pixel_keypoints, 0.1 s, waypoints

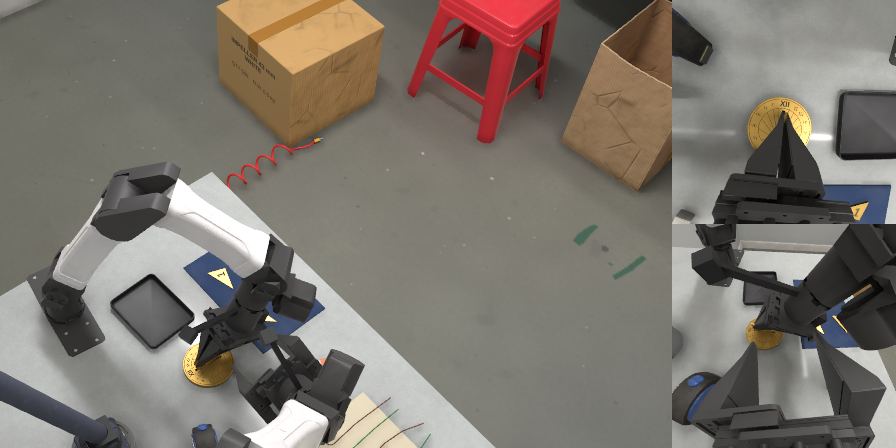R -135 209 1403, -55 -26 80, 70 -66 27, 75. L -235 237 1490, -44 73 52, -59 -67 45, 2. Camera 1373, 8 -61 -79

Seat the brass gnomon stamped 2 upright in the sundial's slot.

L389632501361698499365709501
